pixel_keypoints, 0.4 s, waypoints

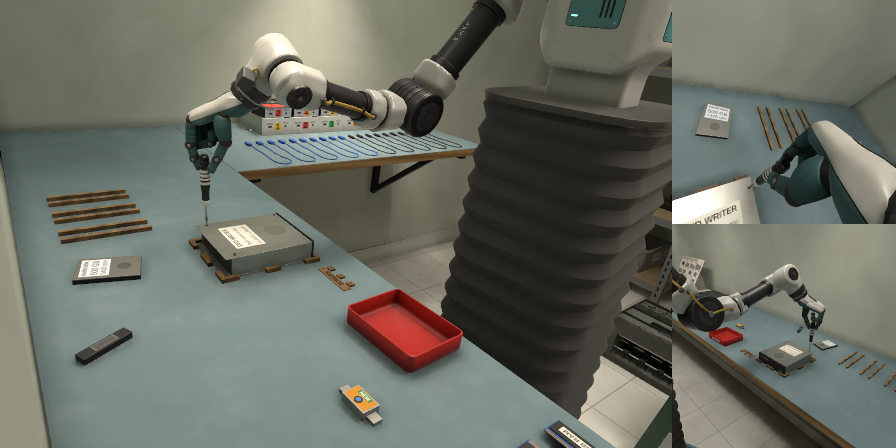R -234 -108 866, -16 92 35, -98 -20 7, 2, tips 21 35 124, 16 60 125, 7 44 64, -10 42 57, -20 38 54. Base. Camera 1226, 9 -91 -40

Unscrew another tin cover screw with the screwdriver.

R375314506376415507366414503t497527488i506471486m500500501r500500500l501501500 B500500500
